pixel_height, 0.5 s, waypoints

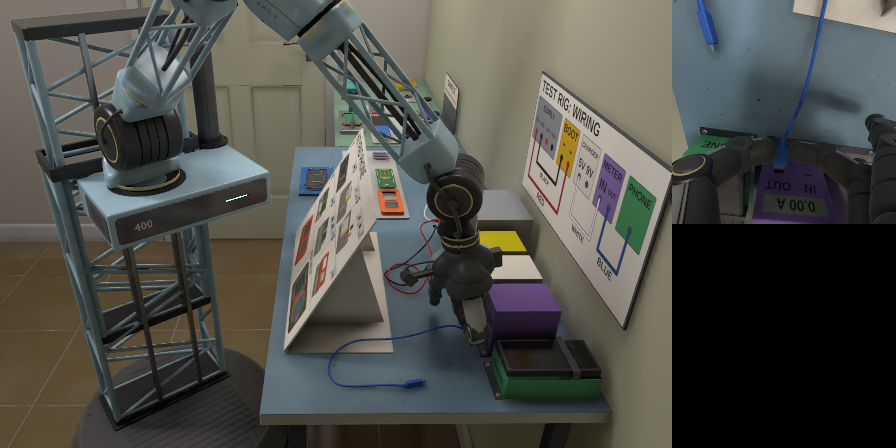R 231 636 769, 18 98 2, -12 0 99, 11, tips 0 -20 157, 30 100 175, 0 15 160, -30 95 176. Base. Camera 683, 0 49 87, 100 -1 0

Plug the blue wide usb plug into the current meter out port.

R468326048500500500489t500508496i500500500m500488494r500500500 B500500500
